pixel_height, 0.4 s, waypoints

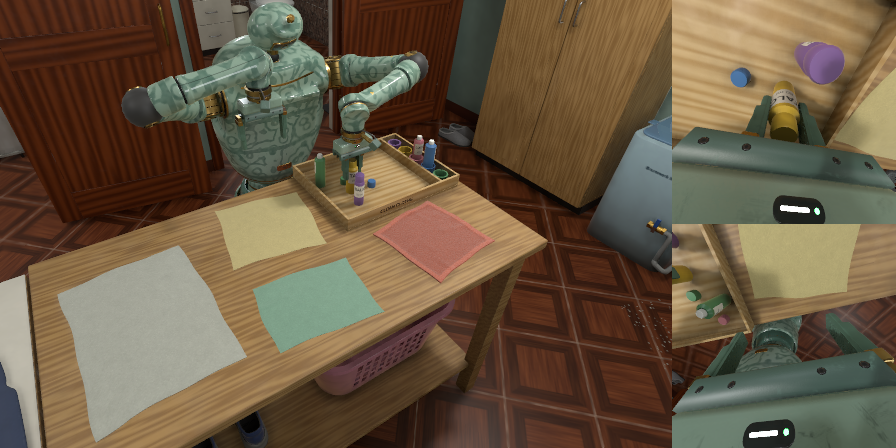R -201 585 1070, 0 100 0, -85 0 -53, 110. L 51 719 1100, 0 100 -1, -84 0 -54, 35. Base. Camera 795, 0 64 77, 100 0 0

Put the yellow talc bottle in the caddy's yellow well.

R263138210 L351171082501500500496 B500500500
